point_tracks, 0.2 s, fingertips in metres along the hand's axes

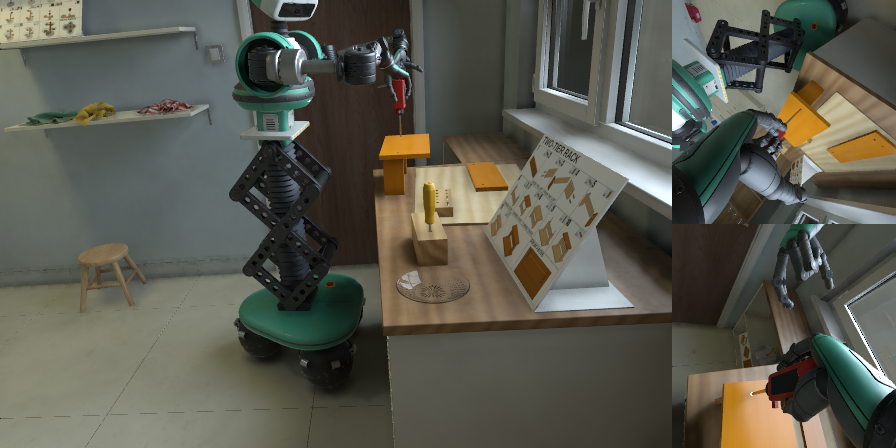R 227 -479 1902, 12 93 35, 66 -34 67, 32, tips -4 20 121, 21 64 124, 6 72 124, -13 78 121, -27 68 109. L 302 -589 2014, 54 64 -55, 76 -65 -1, 88, tips 15 5 124, 24 -98 125, 6 -98 125, -10 -40 66, -21 -39 60. Base. Camera 1291, -9 -93 -36
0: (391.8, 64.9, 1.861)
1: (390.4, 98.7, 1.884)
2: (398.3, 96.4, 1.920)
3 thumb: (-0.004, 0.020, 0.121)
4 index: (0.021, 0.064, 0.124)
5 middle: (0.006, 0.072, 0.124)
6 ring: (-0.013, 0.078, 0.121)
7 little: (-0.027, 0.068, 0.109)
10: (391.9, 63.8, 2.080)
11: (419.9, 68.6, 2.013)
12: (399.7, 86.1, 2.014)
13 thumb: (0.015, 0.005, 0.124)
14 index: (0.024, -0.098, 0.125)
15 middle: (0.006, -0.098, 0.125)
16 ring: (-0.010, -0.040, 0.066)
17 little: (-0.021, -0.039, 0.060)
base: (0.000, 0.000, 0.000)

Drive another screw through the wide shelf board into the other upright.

0: (392.7, 68.3, 1.864)
1: (392.0, 101.6, 1.893)
2: (397.9, 100.0, 1.918)
3 thumb: (0.019, 0.071, 0.100)
4 index: (0.020, 0.045, 0.116)
5 middle: (0.004, 0.057, 0.120)
6 ring: (-0.012, 0.071, 0.121)
7 little: (-0.027, 0.069, 0.109)
10: (392.4, 64.0, 2.081)
11: (420.4, 68.9, 2.014)
12: (400.1, 86.4, 2.015)
13 thumb: (0.015, 0.005, 0.125)
14 index: (0.023, -0.098, 0.125)
15 middle: (0.006, -0.099, 0.125)
